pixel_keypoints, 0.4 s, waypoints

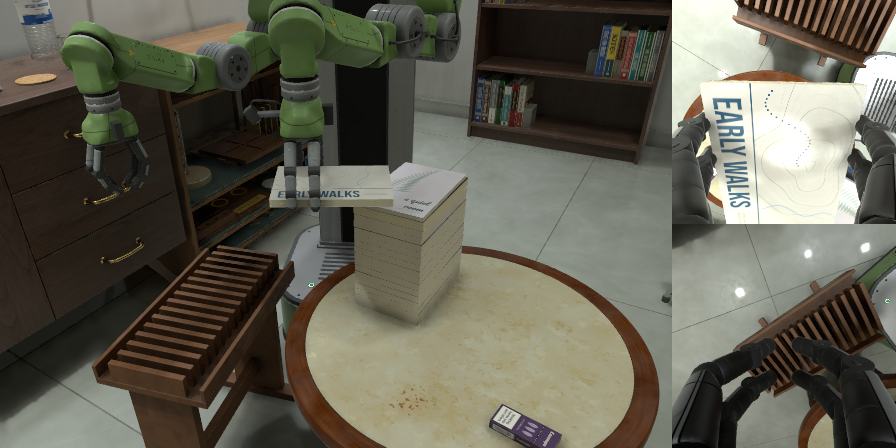R -413 -79 1071, 4 87 49, 77 -34 54, 15, tips 18 -16 146, 18 16 146, -18 15 147, -18 -15 147. L -49 -69 924, 3 86 51, 2 -51 86, 126, tips 19 73 146, 18 -73 146, -18 -73 146, -18 73 146. Base. Camera 1150, -4 -87 -49

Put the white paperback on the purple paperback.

R275350500282441501296434499t500500500i500501500m500500500r500500500 L510327517495406506530452529t500475505i499537506m499543506r499452504 B500501499
